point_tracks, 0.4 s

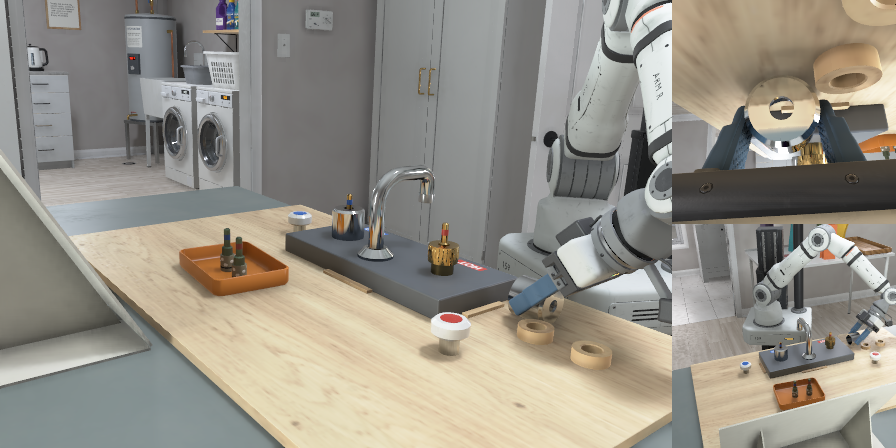R 243 90 771, -46 53 72, -78 14 -61, 50. Camera 1117, 3 -97 -26
0: (611.6, 247.9, 0.685)
1: (552.0, 291.2, 0.793)
2: (517.7, 303.6, 0.750)

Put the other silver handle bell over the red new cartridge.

0: (612.6, 242.8, 0.684)
1: (550.3, 287.6, 0.788)
2: (520.8, 298.2, 0.751)
